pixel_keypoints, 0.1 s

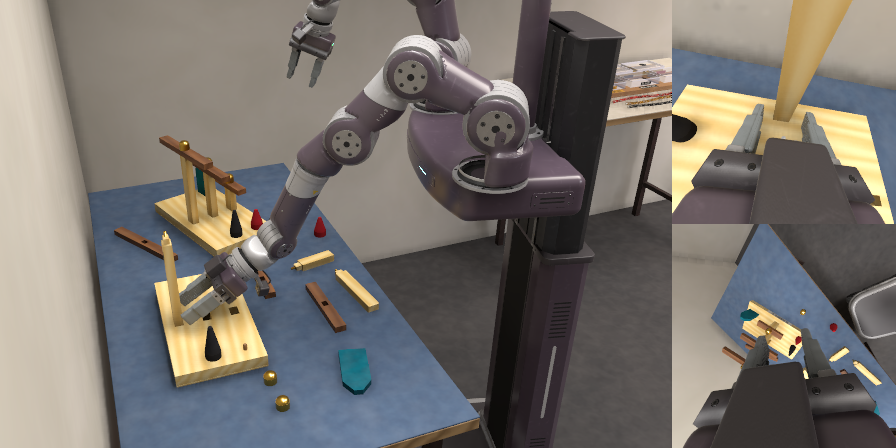R -83 -360 1662, -29 75 60, 92 38 -4, 48. L -293 164 1343, -79 61 1, -34 -45 83, 56. Base. Camera 845, -1 -88 -48

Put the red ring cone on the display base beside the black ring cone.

R478212500453271500478287500 L407552504358591507365623509 B500500500
